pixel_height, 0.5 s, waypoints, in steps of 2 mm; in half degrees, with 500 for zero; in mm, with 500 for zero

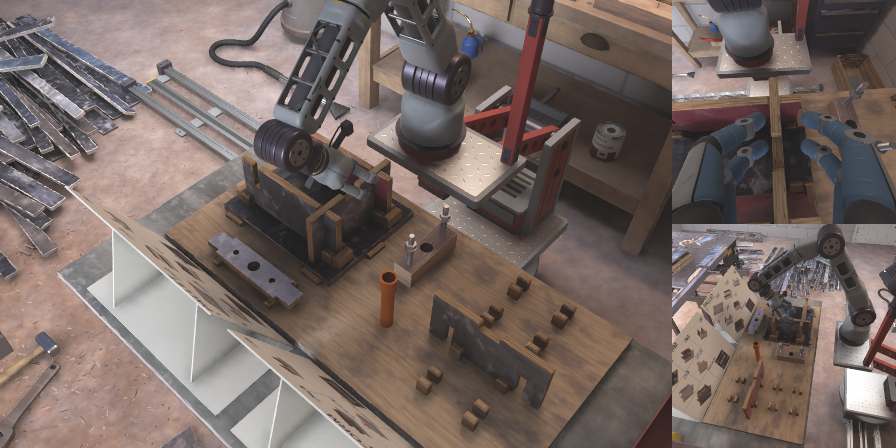R 21 924 998, 51 73 46, 68 -2 -73, 39, tips 18 -28 147, 18 27 146, -18 28 147, -18 -27 147. Camera 1984, -2 73 69, 100 2 0

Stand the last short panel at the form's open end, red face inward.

R401212541496563512501t500500500i500500500m500500500r500500500
